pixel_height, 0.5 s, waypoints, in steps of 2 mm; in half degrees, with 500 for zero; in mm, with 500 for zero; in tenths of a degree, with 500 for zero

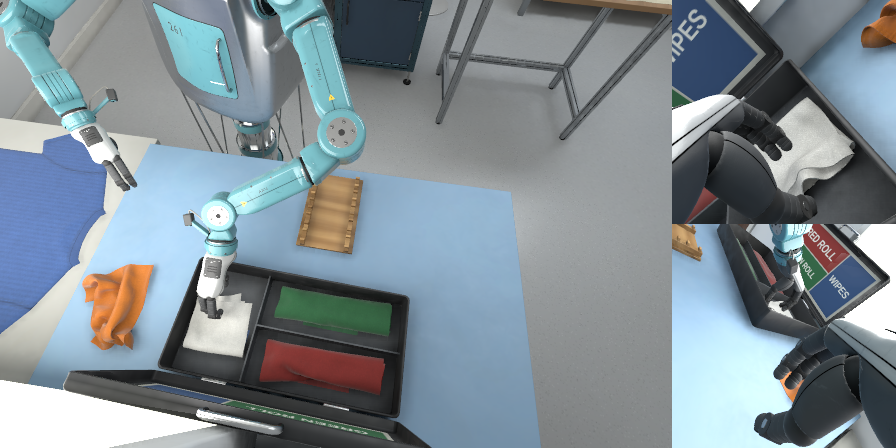R -488 706 490, 11 98 -17, 55 -21 -81, 39, tips 15 20 124, 21 74 126, 4 74 126. L -242 783 218, -2 99 -12, 14 12 98, 51, tips 15 -14 124, 21 -80 125, 4 -80 125. Base. Camera 1683, 3 89 46, 100 -3 0

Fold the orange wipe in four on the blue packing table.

R126176489500500500501t500500500i500500500m500500500 L211288470495508501497t500497500i500501500m500501500 B500501500
